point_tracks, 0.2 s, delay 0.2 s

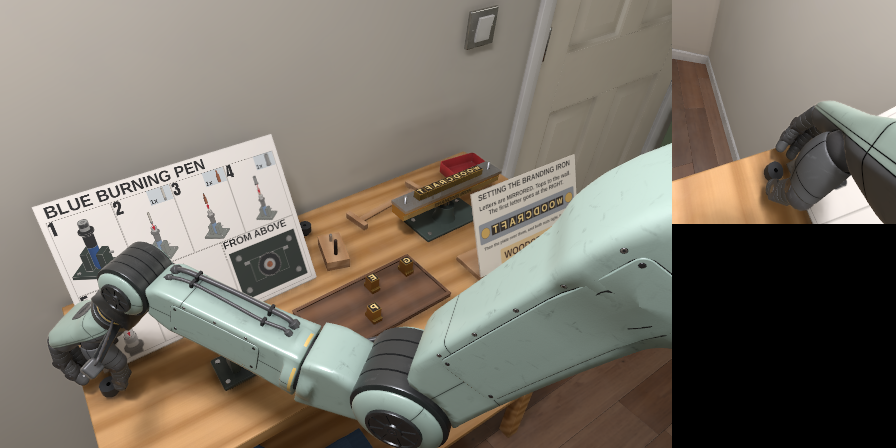R -358 232 768, 2 77 63, -95 -18 26, 42, tips 20 26 148, 31 87 150, 8 87 150, -13 48 80. Base. Camera 1532, -2 -77 -63
0: (74.2, 324.0, 0.692)
1: (118.6, 380.0, 0.760)
2: (85.0, 369.4, 0.776)
3: (0.020, 0.026, 0.148)
4: (0.031, 0.087, 0.150)
5: (0.008, 0.087, 0.150)
6: (-0.013, 0.048, 0.080)
base: (0.000, 0.000, 0.000)

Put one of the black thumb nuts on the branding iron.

0: (79.5, 330.5, 0.705)
1: (122.1, 384.6, 0.774)
2: (88.6, 374.1, 0.789)
3: (0.020, 0.025, 0.149)
6: (-0.013, 0.048, 0.079)
